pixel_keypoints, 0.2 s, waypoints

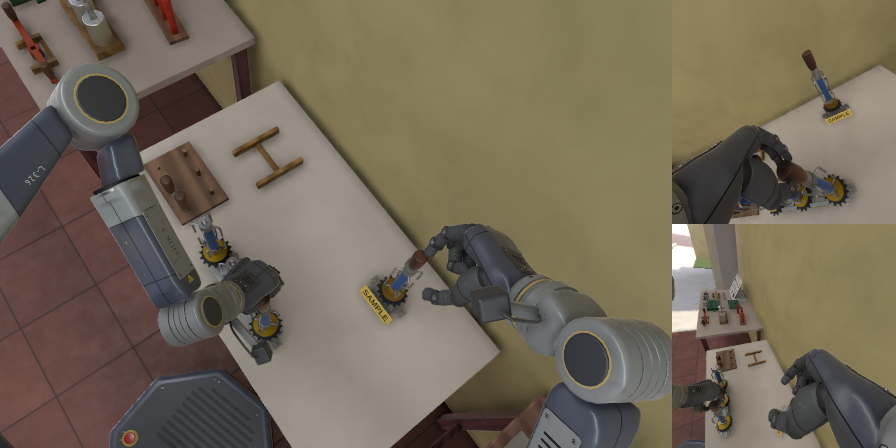R 118 59 593, -52 28 81, 12 -91 39, 24, tips 15 20 124, 15 74 125, 7 43 74, -10 40 66, -22 39 60. L -138 137 892, -11 38 92, -62 70 -36, 23, tips 15 -28 124, 23 -66 125, 6 -66 125, -10 -40 65, -21 -39 58. Base. Camera 1946, 10 -38 -92

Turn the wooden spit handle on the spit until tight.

R673535500594598498595542501t500500500i500499500m500500500r500500500l500500499 L423583500419616504430601497t502483495i499509498m500508497r500500497l501499497 B500500500
